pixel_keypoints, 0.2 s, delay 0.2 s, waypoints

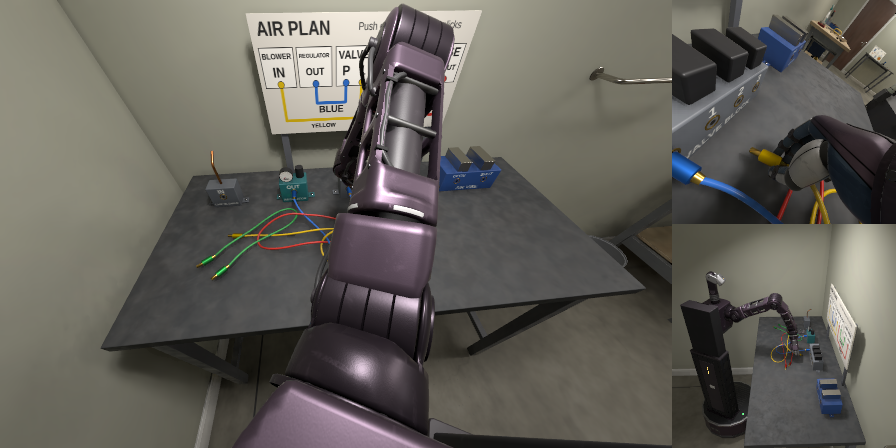R 104 -57 699, -11 55 83, 99 2 12, 8, tips 14 28 104, 20 51 105, 5 46 104, -9 36 47, -18 35 43. Base. Head -71 48. Camera 531, 0 -67 -74

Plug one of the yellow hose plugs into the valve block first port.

R543432509529465520534466518t501518493i498490497m500494497r500499500l500500500 B500500500 E502500
